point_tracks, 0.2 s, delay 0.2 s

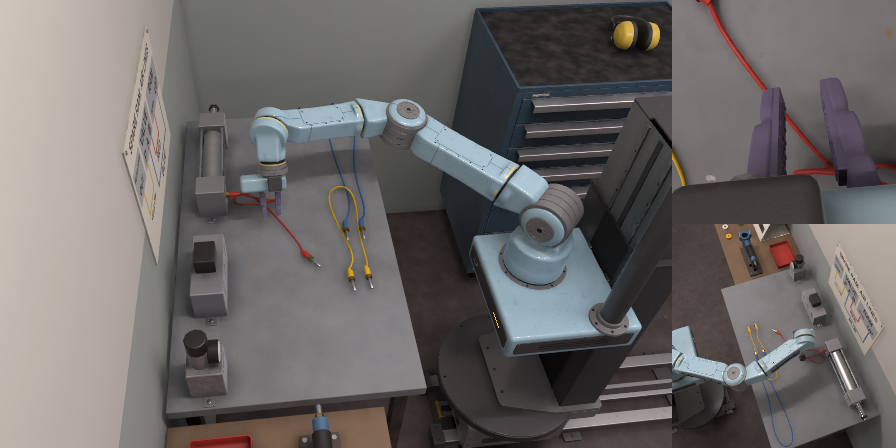R -143 -34 1482, 3 93 36, -98 9 -15, 21. Camera 1143, 2 -68 -73
0: (271.4, 159.9, 1.439)
1: (283.5, 208.1, 1.485)
2: (266.1, 209.6, 1.479)

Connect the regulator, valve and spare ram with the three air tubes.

0: (271.1, 166.0, 1.430)
1: (290.2, 211.2, 1.482)
2: (274.2, 216.6, 1.468)
